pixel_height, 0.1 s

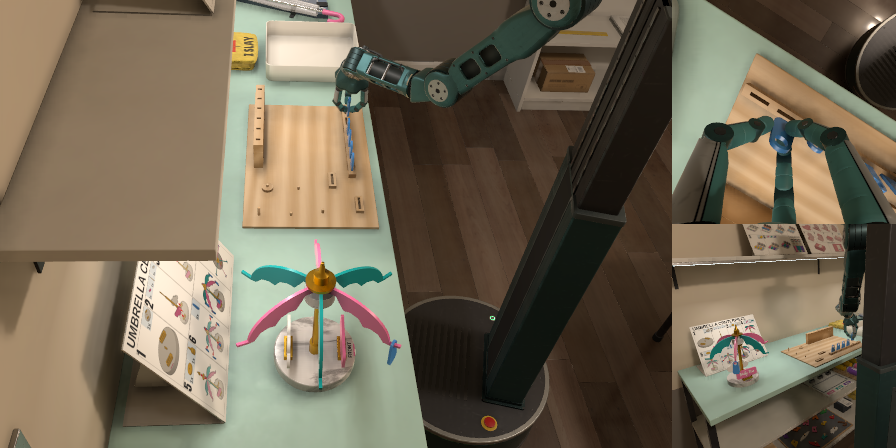R 115 1104 1517, 0 98 19, 7 19 -98, 12, tips 0 -22 152, 9 5 152, -8 5 152. Base. Camera 1183, 5 72 69, 100 -7 0

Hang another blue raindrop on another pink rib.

R348103087500500500488t500504498i494496496m507496496 B500500500
